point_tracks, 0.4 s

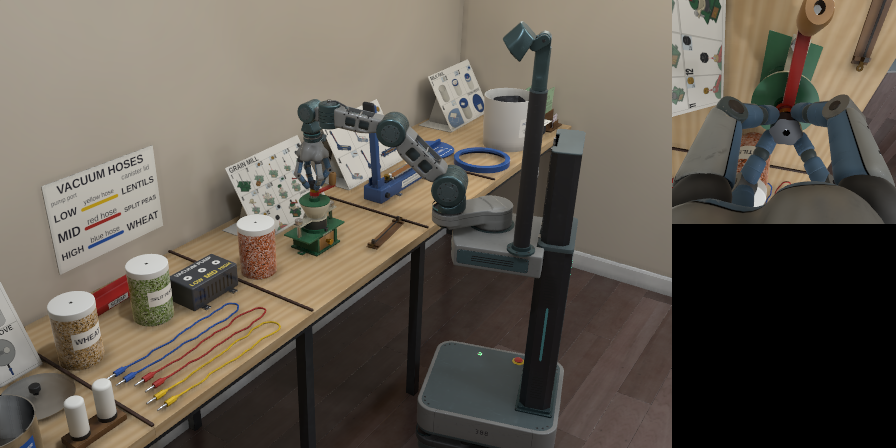R -78 -143 2599, 2 89 45, 40 41 -82, 29, tips 0 -21 156, 25 0 157, 0 28 157, -24 0 157. Base. Camera 1280, -1 -89 -45
0: (311.5, 149.8, 2.545)
1: (310.0, 179.5, 2.619)
2: (315.3, 184.6, 2.579)
3: (0.000, -0.021, 0.156)
4: (0.025, 0.000, 0.157)
5: (0.000, 0.028, 0.157)
6: (-0.024, 0.000, 0.157)
base: (0.000, 0.000, 0.000)

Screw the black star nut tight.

0: (311.8, 149.6, 2.546)
1: (314.7, 180.1, 2.613)
2: (310.6, 183.7, 2.585)
3: (0.000, -0.006, 0.149)
4: (-0.002, 0.000, 0.143)
5: (0.000, 0.002, 0.144)
6: (0.002, 0.000, 0.143)
